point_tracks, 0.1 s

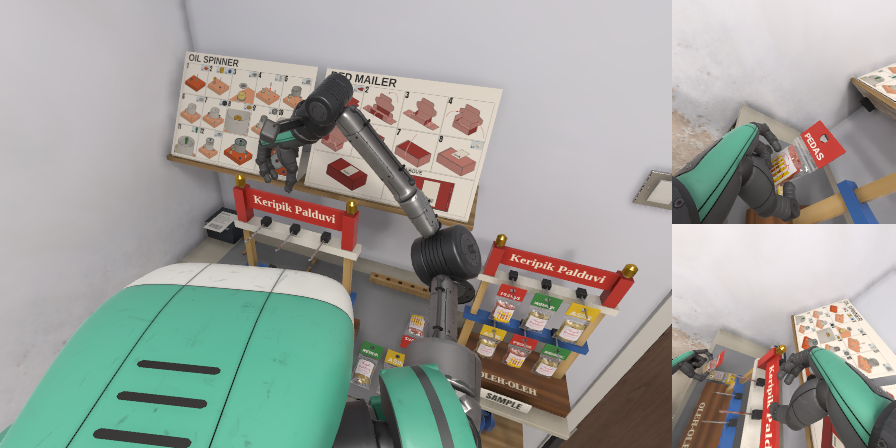R -111 -86 685, -7 74 67, -74 -49 46, 34, tips 15 23 125, 24 72 125, 7 71 125, -10 41 66, -22 39 60. L -305 195 875, 27 -33 91, 96 10 -25, 31, tips 15 -16 108, 16 -78 110, 6 -45 63, -10 -43 56, -22 -41 51. Base. Camera 841, 3 -81 -59
0: (276.0, 122.9, 0.604)
1: (288.0, 185.5, 0.672)
2: (269.6, 173.7, 0.697)
3: (0.015, 0.023, 0.125)
4: (0.024, 0.072, 0.125)
5: (0.007, 0.071, 0.125)
6: (-0.010, 0.041, 0.066)
7: (-0.022, 0.039, 0.060)
10: (182.0, 329.4, 0.766)
11: (222.6, 302.0, 0.868)
12: (205.0, 298.9, 0.881)
13: (0.015, -0.016, 0.108)
14: (0.016, -0.078, 0.110)
15: (0.006, -0.045, 0.063)
16: (-0.010, -0.043, 0.056)
17: (-0.022, -0.041, 0.051)
base: (0.000, 0.000, 0.000)

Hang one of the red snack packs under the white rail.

0: (276.2, 122.6, 0.604)
1: (288.1, 185.3, 0.672)
2: (269.8, 173.5, 0.697)
5: (0.007, 0.072, 0.125)
7: (-0.021, 0.039, 0.060)
10: (190.9, 323.7, 0.742)
11: (228.8, 291.7, 0.841)
12: (216.0, 289.0, 0.850)
13: (0.015, -0.022, 0.107)
14: (0.017, -0.072, 0.109)
15: (0.006, -0.044, 0.063)
17: (-0.022, -0.042, 0.051)
